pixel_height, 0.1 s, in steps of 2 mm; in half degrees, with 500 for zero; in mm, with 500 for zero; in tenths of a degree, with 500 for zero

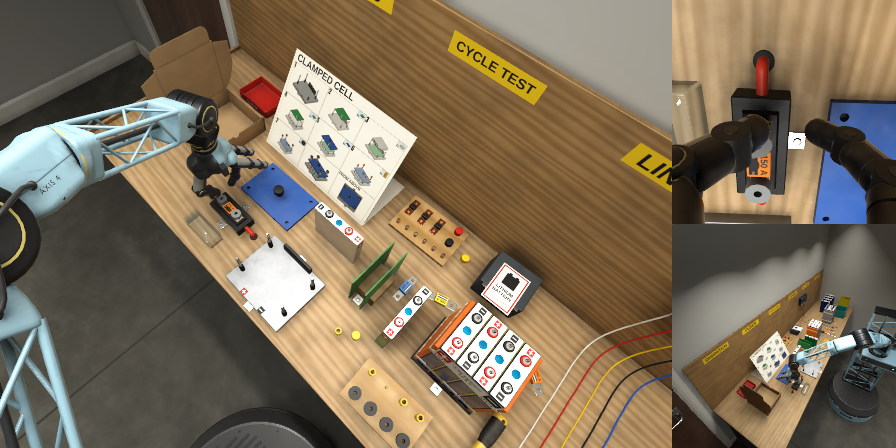R -275 857 543, -1 100 0, 70 0 71, 27, tips 0 -23 174, 30 125 157, 0 27 178, -30 125 157. Base. Camera 1712, 4 89 45, 100 -4 0

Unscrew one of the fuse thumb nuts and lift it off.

R222191426499499500513t500486504i500500500m500500500r500499501 B500500500
